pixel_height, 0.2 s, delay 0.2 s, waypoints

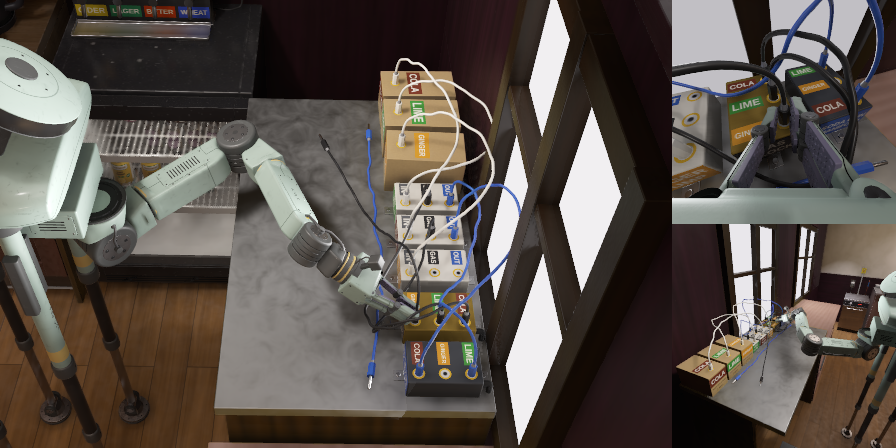R 183 1347 986, 83 47 -29, -34 2 -94, 15. Base. Camera 1433, 2 74 67, 100 -3 0

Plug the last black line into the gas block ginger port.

R407315066502500504485 B500500500
